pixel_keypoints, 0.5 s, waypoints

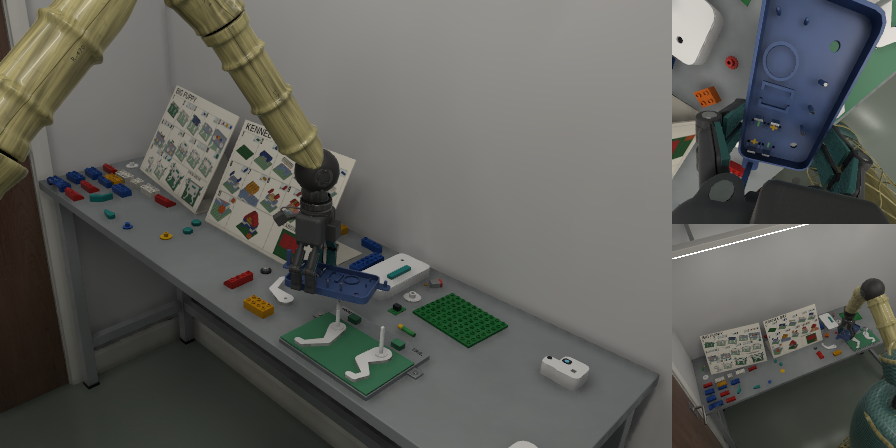R -45 106 1340, -4 90 43, -38 38 -84, 95. Base. Camera 781, 3 -90 -43

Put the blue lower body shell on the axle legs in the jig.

R520523464534590456497617475 B500500500
